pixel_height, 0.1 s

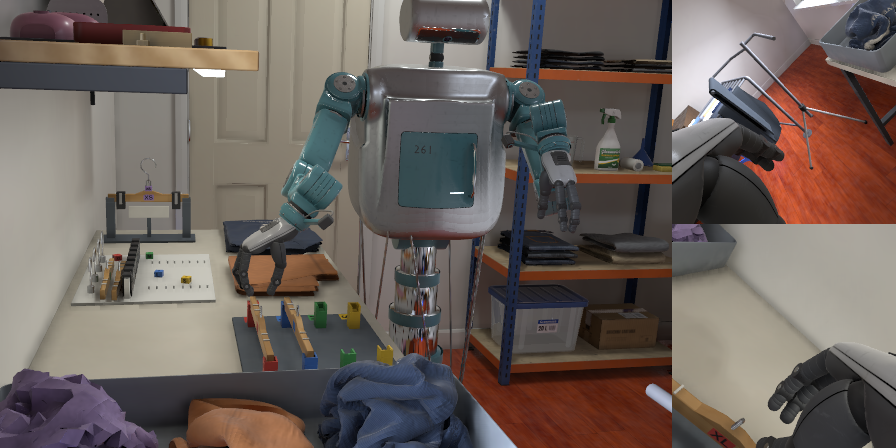R -127 418 1341, -3 100 -4, -98 -3 -19, 24, tips 15 27 124, 24 67 126, 7 65 125. L 448 283 1443, 0 100 0, -15 0 99, 96, tips 15 12 123, 21 -106 124, 4 -106 125. Base. Camera 548, 1 21 98, 100 -4 0

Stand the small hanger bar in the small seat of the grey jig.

R259287130500500500525t500471501i497530501m499479471 L553218266 B500500500
